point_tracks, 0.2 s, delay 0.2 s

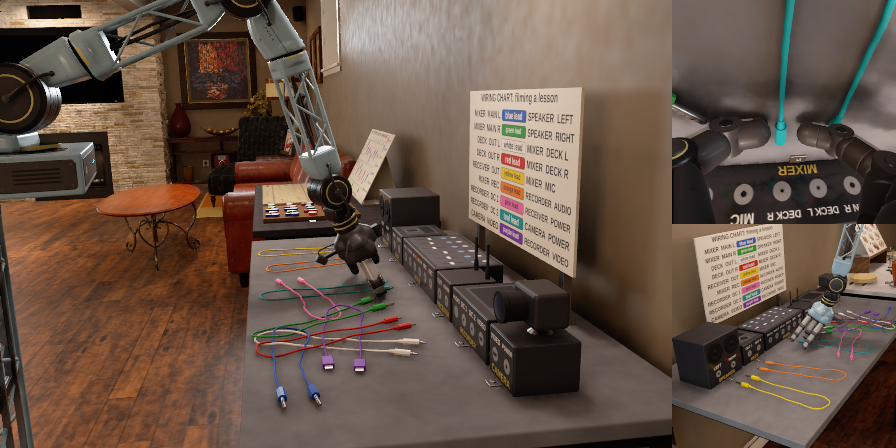R 103 155 1518, 43 83 35, -17 -31 94, 22, tips 0 -24 157, 30 125 157, 0 22 160, -30 125 157. Camera 469, -3 -98 -20
0: (356.8, 246.2, 1.476)
1: (379.2, 290.2, 1.498)
2: (375.2, 283.2, 1.538)
3: (0.000, -0.024, 0.157)
4: (0.030, 0.125, 0.157)
5: (0.000, 0.022, 0.160)
6: (-0.030, 0.125, 0.157)

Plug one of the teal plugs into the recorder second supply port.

0: (356.9, 247.1, 1.476)
1: (378.8, 290.3, 1.503)
2: (375.7, 284.8, 1.534)
3: (0.000, -0.019, 0.157)
5: (0.000, 0.017, 0.160)
